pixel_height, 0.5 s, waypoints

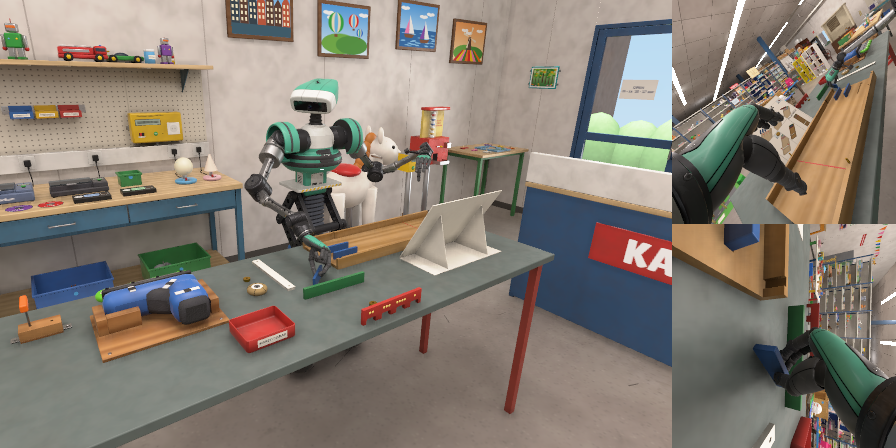R -54 667 1377, -8 78 -62, 99 -1 -15, 5, tips 15 36 124, 24 57 125, 6 56 126, -10 40 63, -21 40 57. L 424 455 2080, -16 82 -55, 23 57 79, 96, tips 15 12 123, 21 -106 124, 4 -106 125, -13 -107 122, -28 -104 102. Base. Camera 697, 1 33 94, 100 -2 0

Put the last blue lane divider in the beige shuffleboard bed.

R318257073502506498495t502513495i498493498m500492496r500500496l500501497 L417174241t500500500 B500500500
